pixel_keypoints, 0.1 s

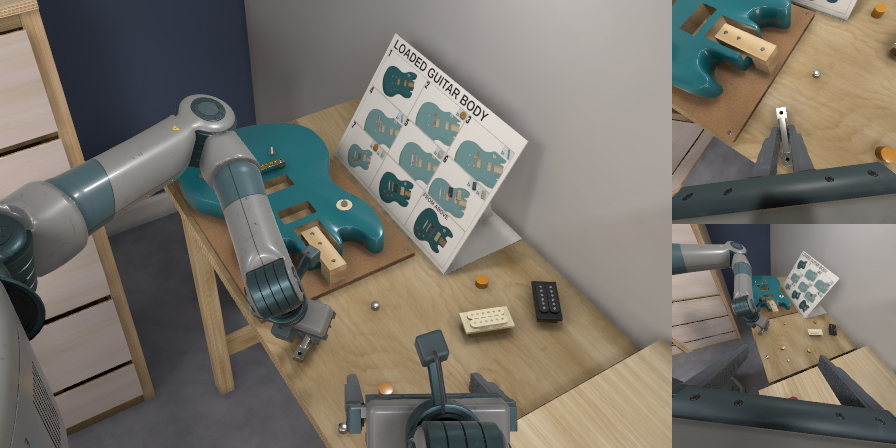R 88 182 862, -3 -4 100, 100 -1 3, 128. L -47 193 1356, 17 38 91, 92 26 -28, 18. Base. Camera 1101, -1 -72 -70

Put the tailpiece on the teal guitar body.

R594786500 L456613483480646485464639484
